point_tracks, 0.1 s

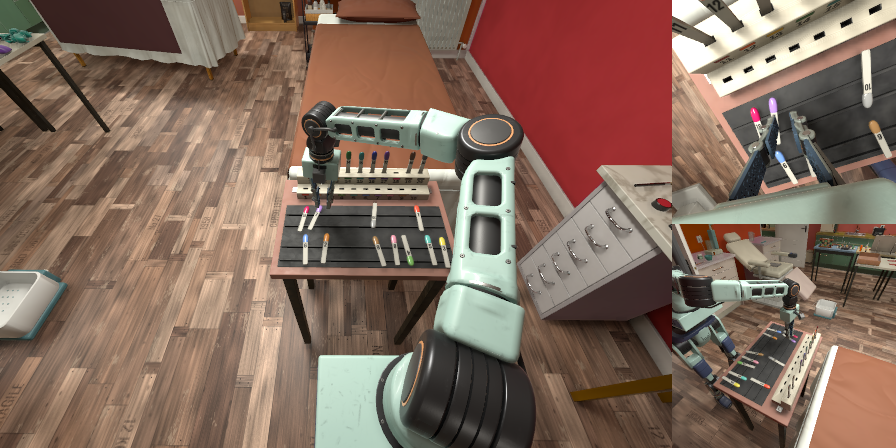R -40 -70 857, -1 59 81, 99 13 -7, 23. Base. Camera 713, 0 -61 -80
0: (321.2, 171.7, 0.760)
1: (315.4, 199.5, 0.858)
2: (329.0, 201.2, 0.855)
base: (0.000, 0.000, 0.000)

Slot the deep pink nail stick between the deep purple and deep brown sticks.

0: (307.6, 173.1, 0.774)
1: (302.3, 204.5, 0.861)
2: (315.8, 206.3, 0.857)
